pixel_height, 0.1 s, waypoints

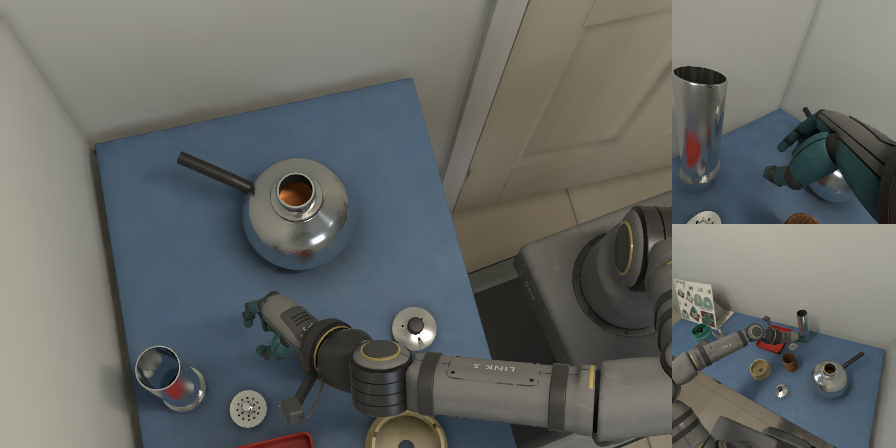R -102 1077 208, -46 88 -8, -44 -14 89, 13, tips 13 21 104, 13 58 105, 5 37 63. Base. Camera 1225, -1 95 31, 100 1 0

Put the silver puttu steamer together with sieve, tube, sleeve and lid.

R268381097490482489501t500500500i500500500m500500500 B500501500
